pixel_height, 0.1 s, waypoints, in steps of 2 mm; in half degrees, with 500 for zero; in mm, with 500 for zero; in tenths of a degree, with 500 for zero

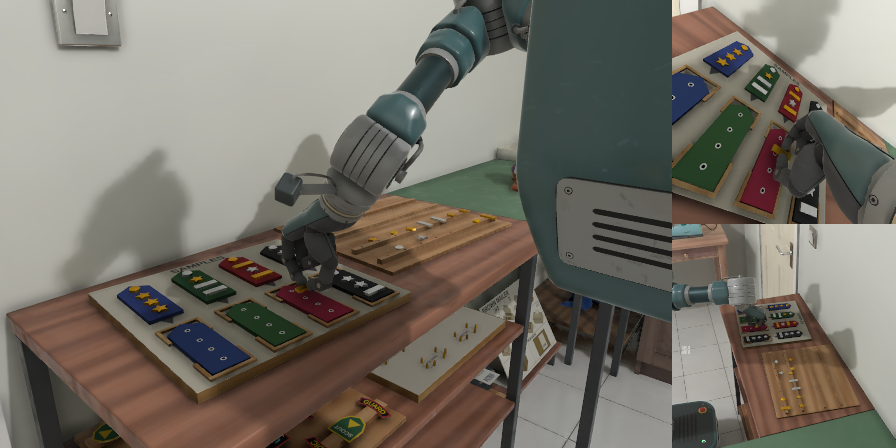R -40 295 635, 0 100 -1, -65 1 76, 1, tips 18 34 107, 19 55 109, 6 45 63, -10 43 56, -22 42 51. Base. Camera 1175, 0 30 95, 100 1 0

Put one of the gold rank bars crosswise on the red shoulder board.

R304290439500495500499t500506497i502493496m500500500r500499500l500500500 B500500500
